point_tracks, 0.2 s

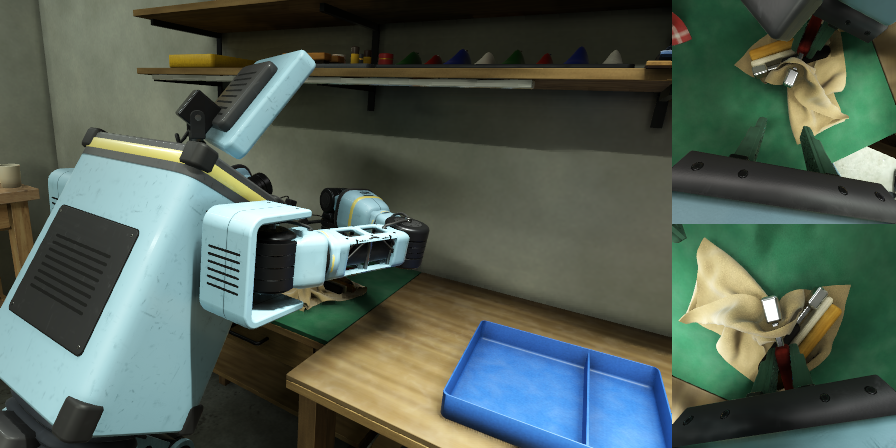R -26 135 1234, -13 96 25, -17 -27 95, 17. L -155 97 1181, 26 89 37, 35 27 -90, 47. Base. Camera 513, 5 -96 -27
0: (331.2, 230.0, 1.204)
1: (326.8, 272.5, 1.217)
2: (324.9, 267.7, 1.252)
10: (264.4, 219.1, 1.137)
11: (281.4, 262.6, 1.151)
12: (275.6, 254.2, 1.212)
base: (0.000, 0.000, 0.000)

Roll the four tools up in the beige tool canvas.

0: (331.0, 230.4, 1.201)
1: (326.1, 272.3, 1.218)
2: (325.8, 268.6, 1.245)
10: (264.6, 224.7, 1.126)
11: (282.9, 265.9, 1.155)
12: (276.1, 259.2, 1.199)
